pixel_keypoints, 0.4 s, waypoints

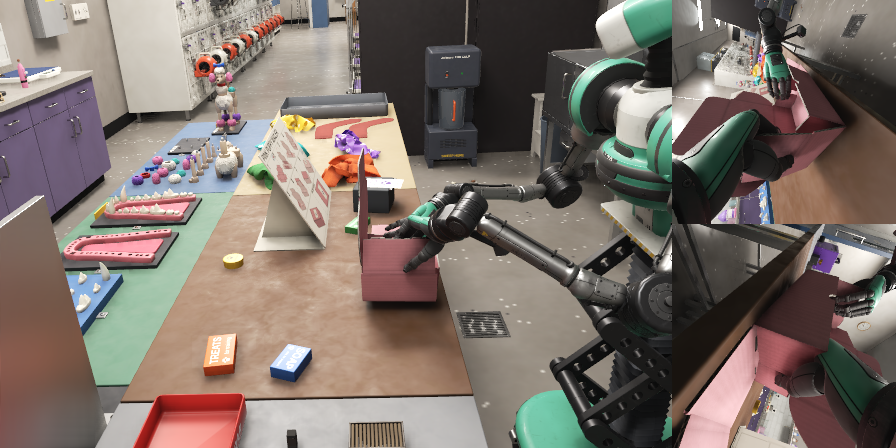R 137 49 1430, -89 39 24, -8 39 -92, 0, tips 15 41 125, 21 55 125, 4 53 125, -12 50 121, -27 51 110. L 148 81 1180, -51 72 46, -10 49 -87, 0, tips 14 -35 123, 20 -48 124, 4 -50 123, -13 -49 121, -28 -50 109. Base. Camera 1476, -5 -91 -40

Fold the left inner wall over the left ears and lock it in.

R599503503553528502554533502t502521491i499488495m501493497r501497499l500500500 L603483522570553514570546514t503484495i500511496m500502499r501504499l501502499 B500500500
